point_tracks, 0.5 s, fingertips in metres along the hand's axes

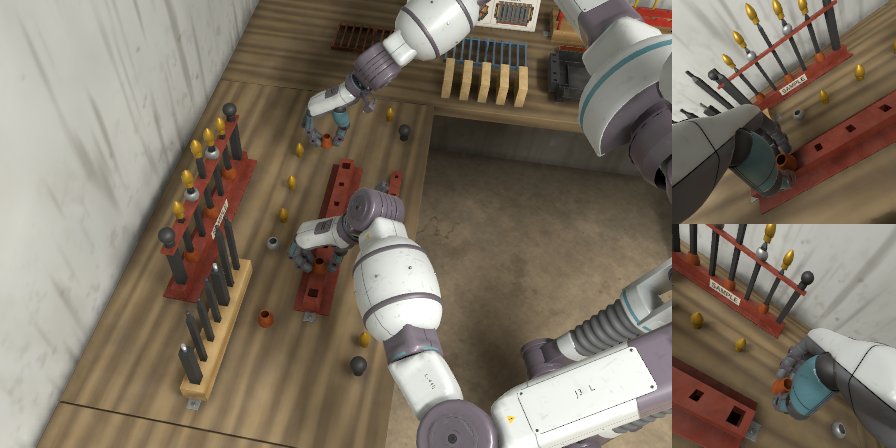R -24 -218 1594, 0 64 77, -98 -15 12, 25, tips 22 35 153, 34 79 154, 9 80 154. L -34 85 1369, 0 63 78, 98 15 -13, 29, tips 21 -34 153, 34 -84 154, 9 -84 154. Camera 1172, 0 -63 -77
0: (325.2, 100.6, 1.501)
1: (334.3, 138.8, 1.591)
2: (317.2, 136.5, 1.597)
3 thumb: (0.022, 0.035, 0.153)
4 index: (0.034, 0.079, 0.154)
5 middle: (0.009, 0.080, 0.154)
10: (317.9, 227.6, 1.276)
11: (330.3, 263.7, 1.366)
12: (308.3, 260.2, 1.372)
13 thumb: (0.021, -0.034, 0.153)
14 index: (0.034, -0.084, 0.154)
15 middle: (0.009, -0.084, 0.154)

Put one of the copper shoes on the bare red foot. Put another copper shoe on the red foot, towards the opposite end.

0: (339.9, 133.6, 1.431)
1: (345.9, 171.3, 1.521)
2: (334.0, 169.7, 1.525)
3 thumb: (0.023, 0.054, 0.148)
4 index: (0.032, 0.070, 0.152)
5 middle: (0.009, 0.071, 0.151)
10: (305.6, 229.7, 1.239)
11: (318.8, 269.5, 1.324)
12: (296.7, 260.6, 1.339)
13 thumb: (0.021, -0.032, 0.153)
